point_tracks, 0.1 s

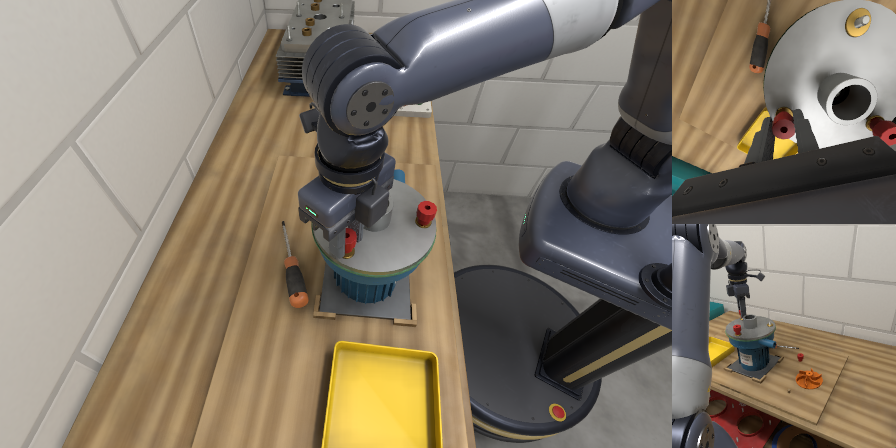R 14 21 466, 0 62 78, 68 -57 45, 26. Base. Camera 596, 0 -62 -78
0: (347.8, 172.7, 0.372)
1: (333.6, 249.3, 0.456)
2: (356.5, 228.9, 0.476)
base: (0.000, 0.000, 0.000)

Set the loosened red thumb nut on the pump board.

0: (349.0, 172.2, 0.370)
1: (344.2, 244.6, 0.459)
2: (347.3, 232.6, 0.471)
